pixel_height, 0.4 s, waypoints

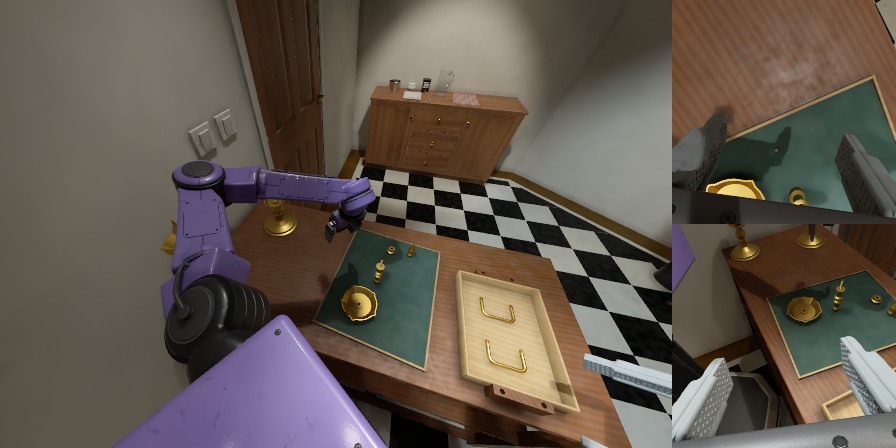R 334 367 32, -65 55 53, 58 -9 81, 94. L 19 541 488, -15 95 28, 83 -3 56, 94. Base. Head 48 46. Camera 737, 0 72 69, 100 0 0

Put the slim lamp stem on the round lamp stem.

R595403370 L382255161468494482500 B500500500
